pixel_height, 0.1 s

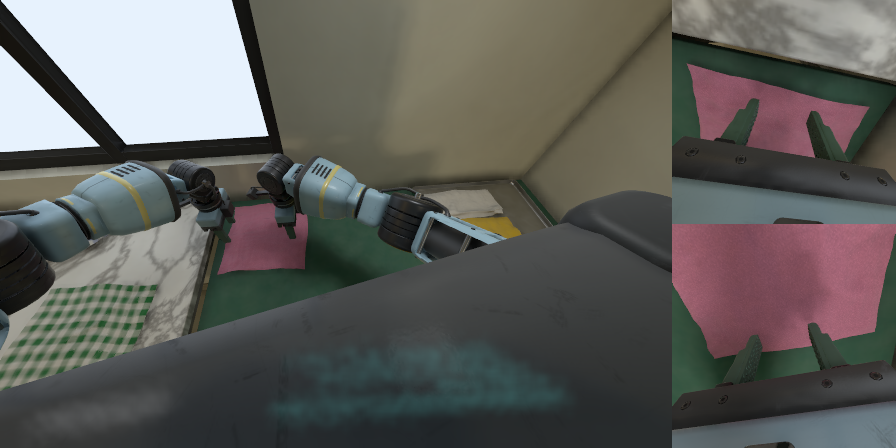R -133 561 394, 1 100 0, -8 0 100, 58. L -325 561 382, 1 100 1, -8 -1 100, 60. Base. Camera 608, 0 81 58, 100 0 0

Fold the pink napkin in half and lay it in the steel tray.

R293226039500501500500 L229230040500500500500
